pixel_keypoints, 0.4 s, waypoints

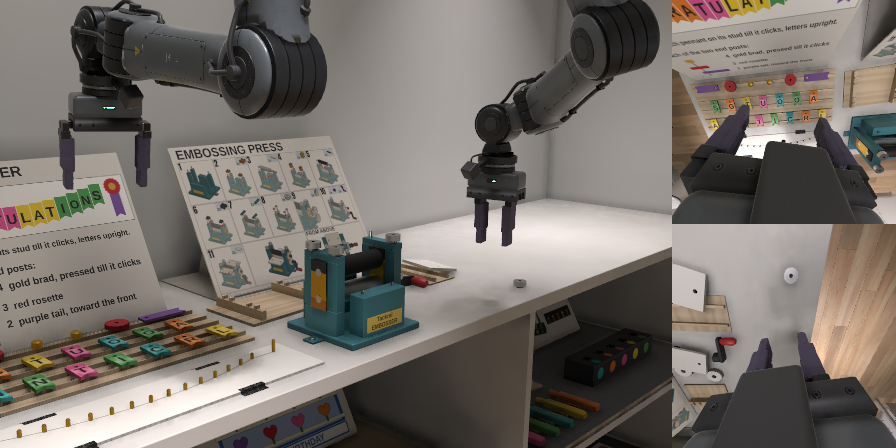R 290 24 1415, 0 98 20, 85 11 -52, 39. L -338 -67 1128, -8 96 27, 88 -6 46, 94. Base. Camera 413, 1 -98 -20

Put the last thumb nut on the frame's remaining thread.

R684450541665540533696542548 L270308500 B500500500
